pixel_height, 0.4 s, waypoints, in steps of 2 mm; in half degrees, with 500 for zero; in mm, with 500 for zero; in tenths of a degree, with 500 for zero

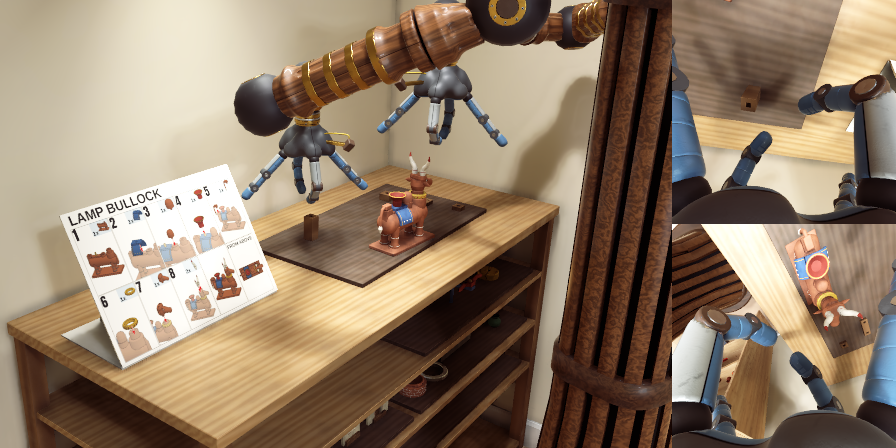R 254 499 1773, 3 100 2, 38 -3 93, 29, tips 0 -24 163, 144 0 159, 0 24 163, -144 0 160. L -56 643 1774, 0 100 0, 32 0 -95, 53, tips 0 36 166, 144 0 159, 0 -36 166, -146 0 158. Base. Camera 1654, 1 37 93, 100 -2 0

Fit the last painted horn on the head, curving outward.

done
